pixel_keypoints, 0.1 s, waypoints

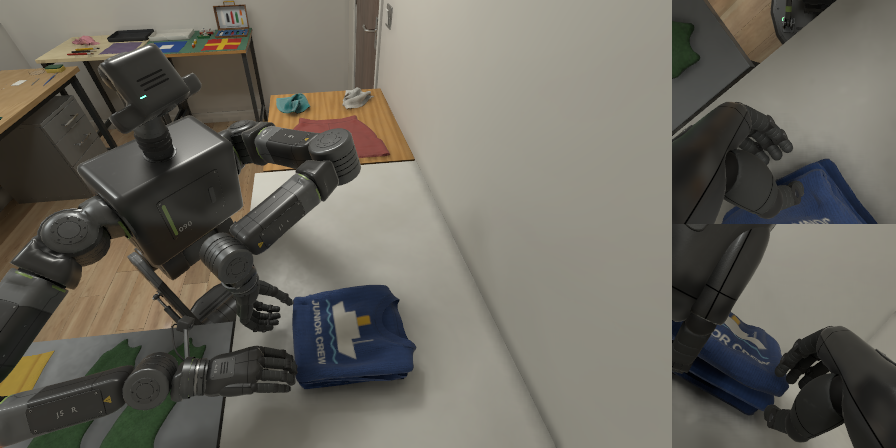R -107 287 611, 65 47 60, 75 -53 -40, 32, tips 15 24 124, 21 70 125, 4 70 125, -13 71 122, -27 73 109. L -125 188 712, 71 41 56, 69 -57 -46, 32, tips 15 -24 124, 21 -70 125, 4 -70 126, -13 -71 122, -28 -72 109. Base. Camera 709, -2 -70 -72

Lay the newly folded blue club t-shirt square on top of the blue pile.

R383694489428720491446707491t500500500i500499500m500499500r500499500l500500500 L389597486443614490431627485t500500500i500501500m500501500r500501500l500500500 B499500499
